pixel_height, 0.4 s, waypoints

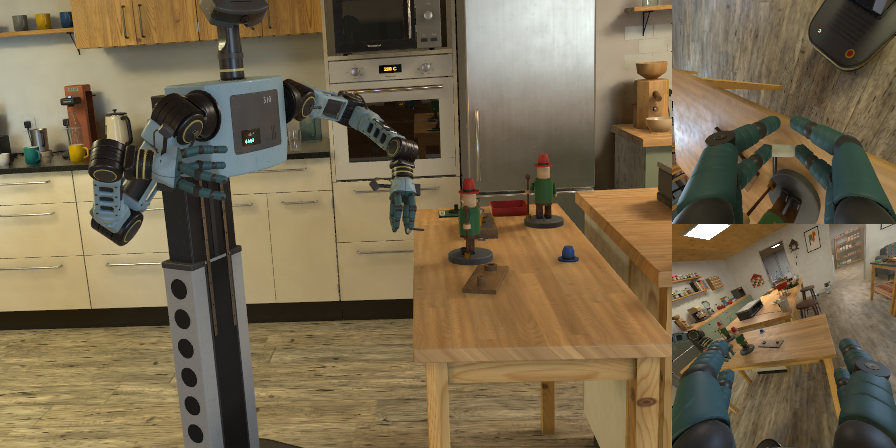R -250 241 1577, 97 19 16, 9 33 -94, 112, tips 19 -66 131, 19 66 131, -19 66 131, -19 -66 131. L 147 496 2070, -8 86 -50, -16 48 86, 9, tips 19 14 129, 19 -11 129, -19 -19 131, -19 19 131. Base. Camera 599, -1 22 97, 100 7 0

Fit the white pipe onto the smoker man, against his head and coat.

R219171358 L413215129437505491501t500499500i500500500m500510497r500490497 B500500500
